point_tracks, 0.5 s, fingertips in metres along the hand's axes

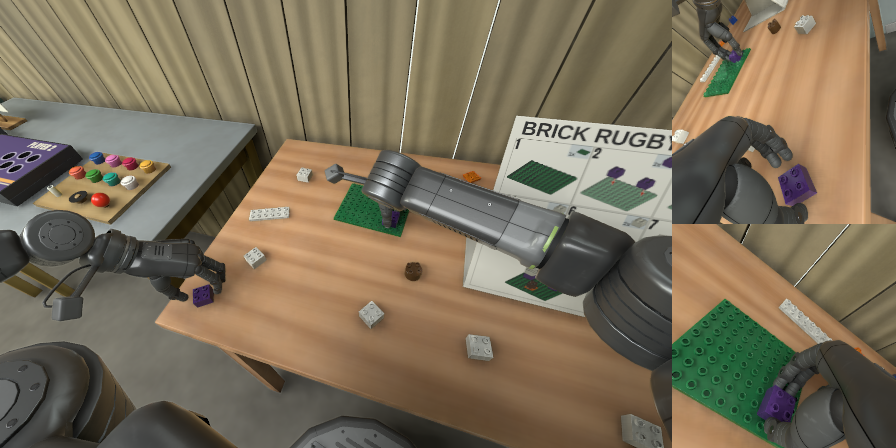R 121 -18 629, 8 64 76, 37 -73 57, 28, tips 15 26 124, 24 70 125, 6 70 125, -10 43 56, -22 42 51. L -260 126 539, 8 65 76, -94 29 -16, 47, tips 15 -16 125, 24 -78 125, 6 -78 125, -10 -40 66, -21 -39 60. Base. Camera 502, -7 -65 -76
0: (394.2, 172.8, 0.537)
1: (386.7, 222.7, 0.615)
2: (392.4, 207.1, 0.643)
3 thumb: (0.015, 0.026, 0.124)
4 index: (0.024, 0.070, 0.125)
5 middle: (0.006, 0.070, 0.125)
6 ring: (-0.010, 0.043, 0.056)
7 little: (-0.022, 0.042, 0.051)
10: (164.8, 253.9, 0.448)
11: (180.3, 295.4, 0.534)
12: (216.1, 283.8, 0.544)
13 thumb: (0.015, -0.016, 0.125)
14 index: (0.024, -0.078, 0.125)
15 middle: (0.006, -0.078, 0.125)
16 ring: (-0.010, -0.040, 0.066)
17 little: (-0.021, -0.039, 0.060)
base: (0.000, 0.000, 0.000)

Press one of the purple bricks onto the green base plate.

0: (394.2, 173.3, 0.537)
1: (385.8, 225.7, 0.611)
2: (393.2, 205.3, 0.647)
3 thumb: (0.015, 0.018, 0.124)
4 index: (0.024, 0.076, 0.125)
5 middle: (0.006, 0.076, 0.125)
6 ring: (-0.010, 0.043, 0.060)
7 little: (-0.022, 0.040, 0.055)
10: (168.0, 257.7, 0.455)
11: (185.0, 296.9, 0.542)
12: (215.6, 287.1, 0.551)
13 thumb: (0.015, -0.021, 0.125)
14 index: (0.024, -0.073, 0.125)
15 middle: (0.006, -0.074, 0.125)
